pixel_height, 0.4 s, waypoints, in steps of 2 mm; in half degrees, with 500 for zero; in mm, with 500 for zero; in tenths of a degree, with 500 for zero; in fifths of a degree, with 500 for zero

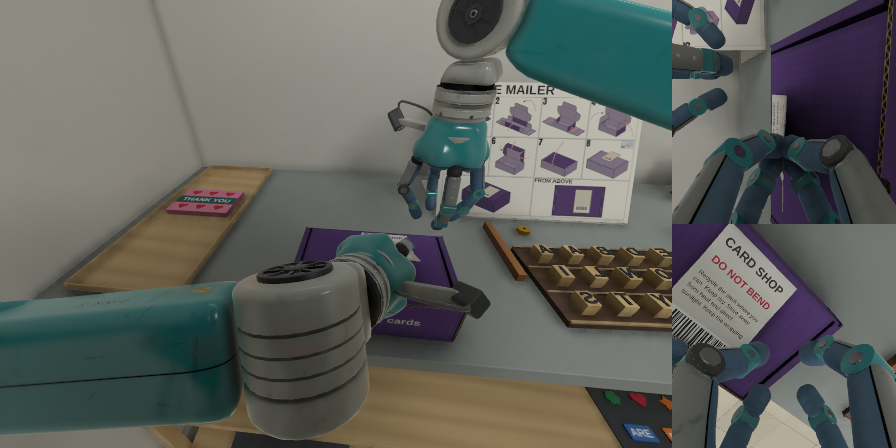R 137 196 308, 1 100 1, 99 -1 -12, 31, tips 0 -23 124, 23 0 123, 0 22 123, -23 0 123. L 69 231 252, 41 46 79, 61 50 -61, 0, tips 0 6 122, 6 0 123, 0 -6 123, -5 0 123. Base. Head 3 35. Camera 1145, 0 58 82, 100 0 0

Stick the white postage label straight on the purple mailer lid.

R393221463501499501500t500501499i500500500m500500500r500500500 L386272446480500502500t500479484i473501478m500524483r531501472 B500500500 E500500
